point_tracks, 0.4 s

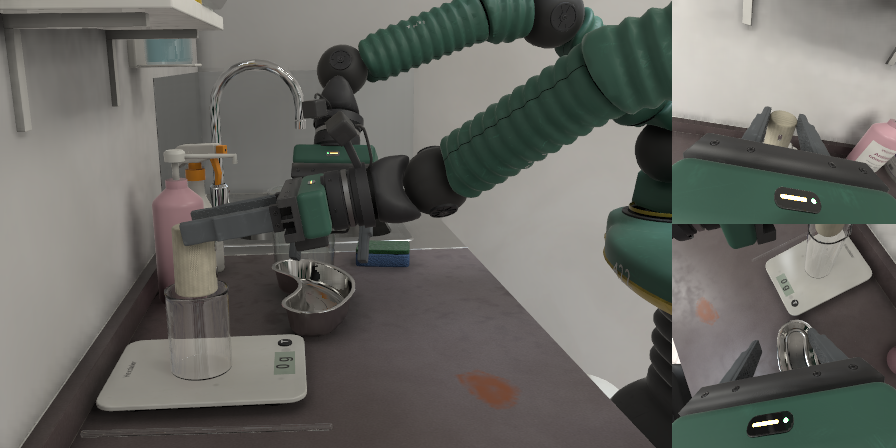R -9 37 898, -7 97 -22, -98 -3 18, 80. L -149 2 733, -98 18 5, 1 -24 97, 45. Camera 359, -1 -97 -24
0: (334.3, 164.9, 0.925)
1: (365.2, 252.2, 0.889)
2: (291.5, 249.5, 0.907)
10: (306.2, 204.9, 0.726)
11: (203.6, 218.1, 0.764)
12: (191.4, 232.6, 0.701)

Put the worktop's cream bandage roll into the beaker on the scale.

0: (334.2, 165.0, 0.925)
1: (365.1, 252.4, 0.889)
2: (291.3, 249.6, 0.907)
10: (306.8, 244.4, 0.738)
11: (205.2, 256.6, 0.772)
12: (194.8, 272.1, 0.717)
